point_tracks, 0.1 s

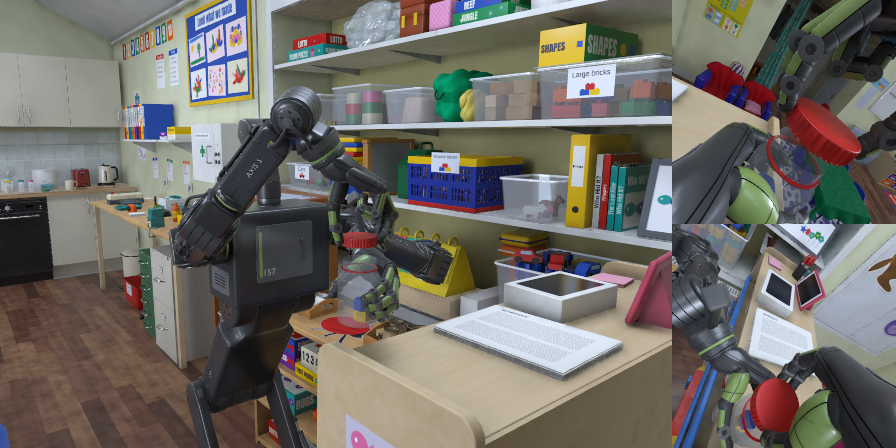R 38 19 858, 1 99 17, 95 -6 30, 52, tips 16 14 124, 24 83 126, 6 81 125, -10 43 56, -22 42 51. L 28 117 853, -56 47 -68, -80 -9 60, 51, tips 16 -10 124, 20 -75 125, 4 -77 126, -13 -82 121, -27 -85 109. Camera 367, -1 -99 -17
0: (358.3, 160.6, 0.837)
1: (337.0, 236.1, 0.847)
2: (378.8, 233.2, 0.868)
3: (0.016, 0.014, 0.124)
4: (0.024, 0.083, 0.126)
5: (0.006, 0.081, 0.125)
6: (-0.010, 0.043, 0.056)
7: (-0.022, 0.042, 0.051)
10: (388.7, 257.4, 0.934)
11: (334.9, 291.8, 0.874)
12: (370.5, 299.4, 0.832)
13: (0.016, -0.010, 0.124)
14: (0.020, -0.075, 0.125)
15: (0.004, -0.077, 0.126)
16: (-0.013, -0.082, 0.121)
17: (-0.027, -0.085, 0.109)

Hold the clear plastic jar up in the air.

0: (358.3, 161.0, 0.838)
1: (341.8, 236.3, 0.849)
2: (374.4, 233.7, 0.868)
3: (0.018, 0.048, 0.116)
4: (0.022, 0.064, 0.123)
5: (0.006, 0.064, 0.121)
6: (-0.010, 0.042, 0.056)
10: (385.1, 255.4, 0.939)
11: (334.3, 290.2, 0.875)
12: (361.8, 296.1, 0.841)
13: (0.016, -0.039, 0.119)
14: (0.020, -0.055, 0.121)
15: (0.004, -0.065, 0.122)
16: (-0.012, -0.076, 0.121)
17: (-0.027, -0.084, 0.109)
